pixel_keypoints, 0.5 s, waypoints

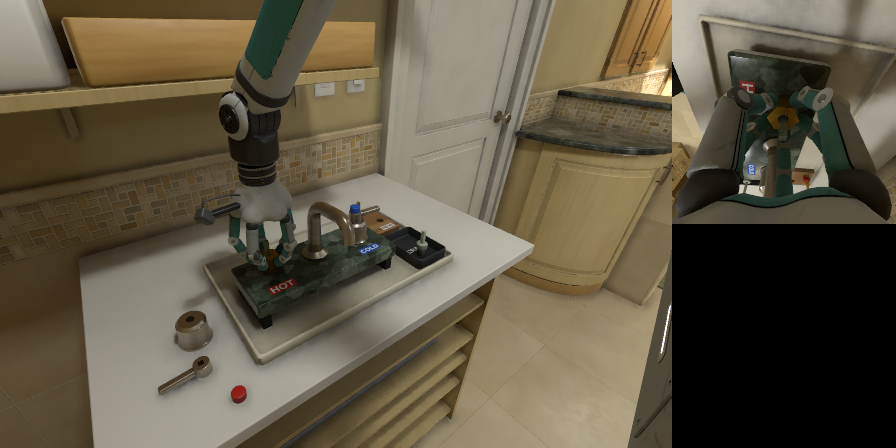R -126 57 613, 0 86 50, 18 -50 85, 31, tips 0 -25 147, 24 -8 147, 14 19 147, -13 18 147, -22 -8 147. Base. Camera 469, 0 -86 -51

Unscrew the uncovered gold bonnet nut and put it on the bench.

R423456499430553511432537488t500520490i471510482m483475482r516478482l529510482 B500500500
